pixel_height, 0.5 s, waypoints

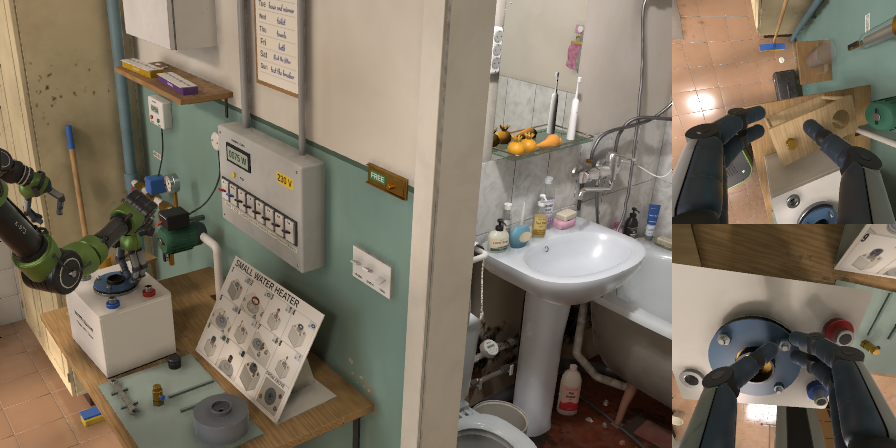R -564 970 1853, 1 100 -1, 77 -1 -63, 12, tips 0 -15 145, 12 14 146, -12 14 147. L -866 886 2090, 11 94 33, 91 -22 35, 42, tips 0 30 146, 12 -28 146, -12 -29 147. Base. Camera 1207, 0 40 92, 100 -1 0

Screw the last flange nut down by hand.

R130275235501429502489t500503500i500493500m500491500 L048213321500500500501t500500499i500500500m500500500 B500500500
